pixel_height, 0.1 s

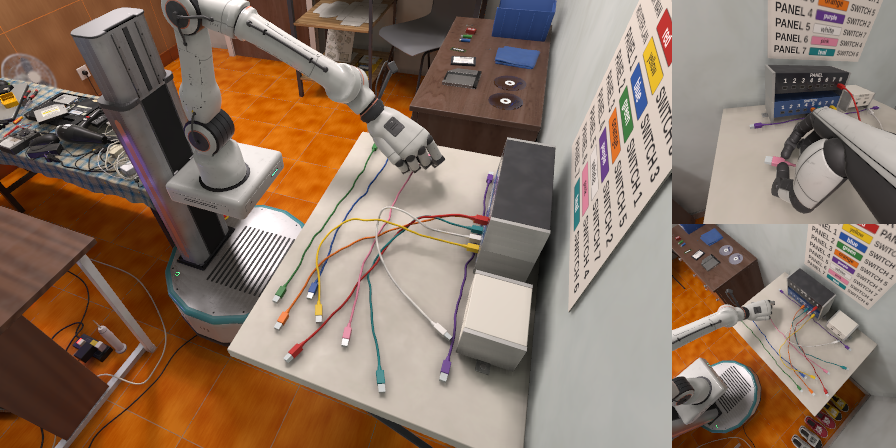R 204 659 831, 46 86 21, 53 -7 -85, 0, tips 25 52 154, 27 82 156, 9 64 89, -14 61 79, -31 59 72. Base. Camera 698, -4 73 68, 100 5 0

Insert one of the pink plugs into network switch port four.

R426162040500512500500t502513494i501488494m500500500r500500500l501500501 B500500500
